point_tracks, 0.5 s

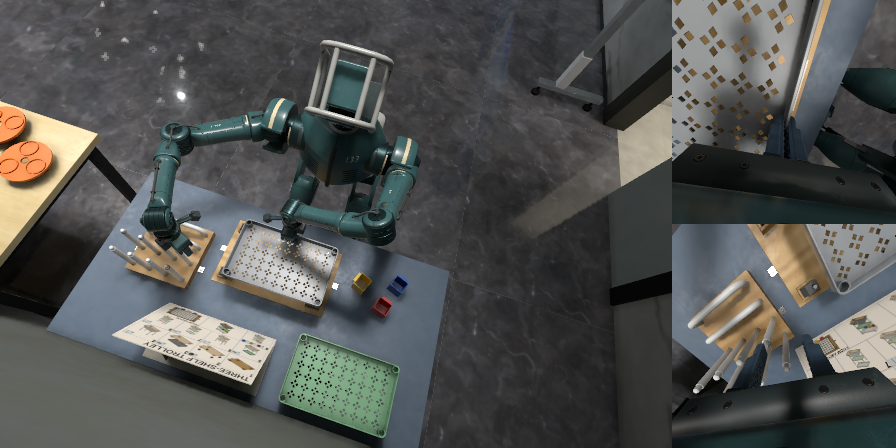R -492 74 1090, -10 41 91, 77 61 -20, 50. L -160 42 1266, -10 40 91, 30 -86 41, 4. Base. Camera 1949, 10 -41 -91
0: (168.6, 231.4, 0.982)
1: (174.1, 239.2, 1.097)
2: (188.9, 252.8, 1.084)
10: (291.4, 221.4, 1.157)
11: (293.1, 231.6, 1.271)
12: (290.9, 237.1, 1.261)
base: (0.000, 0.000, 0.000)

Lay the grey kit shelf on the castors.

0: (168.7, 231.3, 0.982)
1: (174.2, 239.2, 1.097)
2: (189.0, 252.8, 1.084)
10: (286.7, 217.7, 1.189)
11: (288.3, 228.5, 1.303)
12: (286.5, 233.0, 1.294)
